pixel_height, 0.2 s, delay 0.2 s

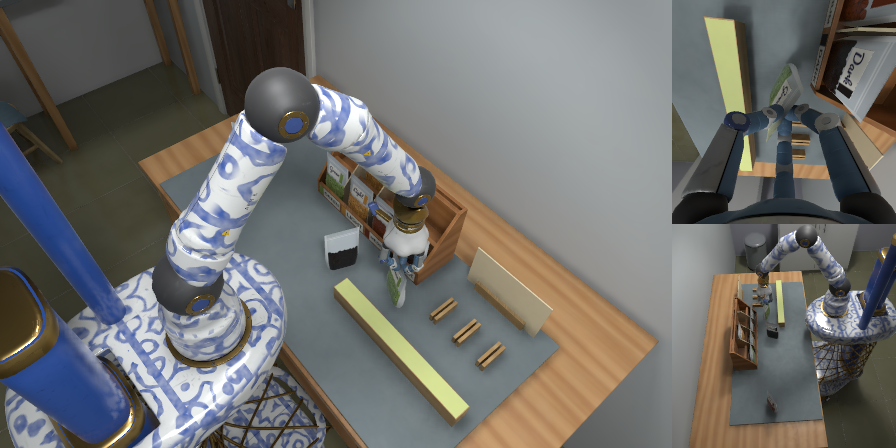R 136 927 606, 0 100 0, 97 0 24, 0, tips 0 -9 146, 6 4 146, -6 4 146. Base. Camera 1078, 0 79 61, 100 0 0

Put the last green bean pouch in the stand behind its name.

R391220227500489498500t500511495i488491491m512492492 B500500500
